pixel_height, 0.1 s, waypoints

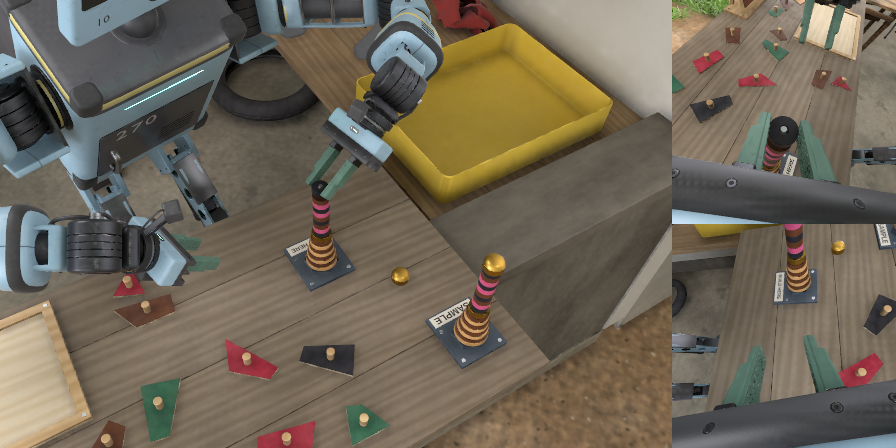R -205 846 617, 52 71 48, 68 0 -74, 41. L -15 806 731, -60 59 -54, -66 0 75, 28. Base. Camera 1033, 1 78 63, 100 -1 0

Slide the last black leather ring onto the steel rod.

R202253187500500499500 L320187222500500499491 B500501500
